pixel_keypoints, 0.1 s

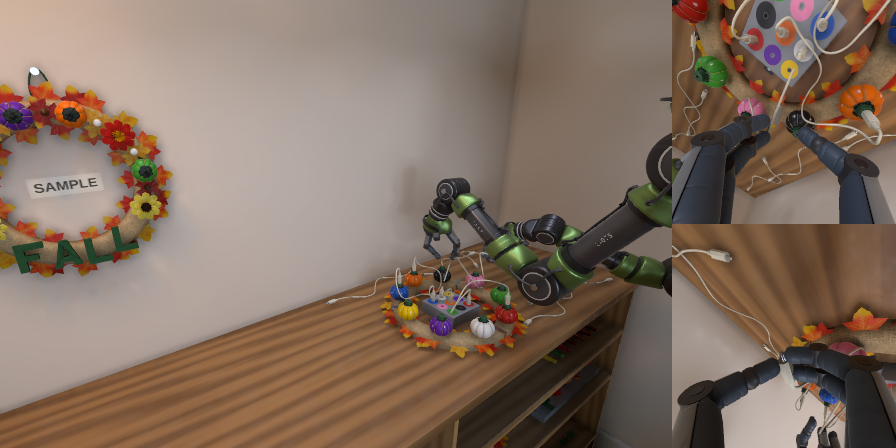R 532 114 1260, -57 64 52, 9 67 -73, 7, tips 0 -12 128, 12 9 128, -12 15 132. L 361 101 1160, 33 86 39, -87 12 47, 30, tips 0 24 145, 12 -23 147, -12 -22 151. Base. Camera 630, -3 -95 -31

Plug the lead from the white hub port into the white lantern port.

R677514499650546494652551500t500506497i500497499m500488493 L601496494602545491614544494t500498500i500502500m500502493 B500500500
